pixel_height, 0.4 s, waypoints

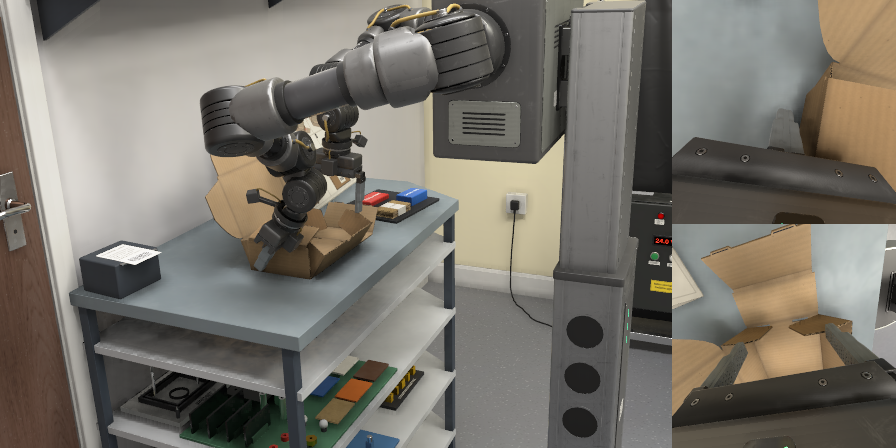R -29 533 1737, -8 100 4, 88 9 -47, 109. L -188 593 1523, -50 82 27, 45 -2 89, 0. Base. Camera 628, -2 32 95, 100 5 0

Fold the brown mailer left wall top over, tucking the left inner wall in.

R329204086498500497501 L259265031498500502500 B500500500
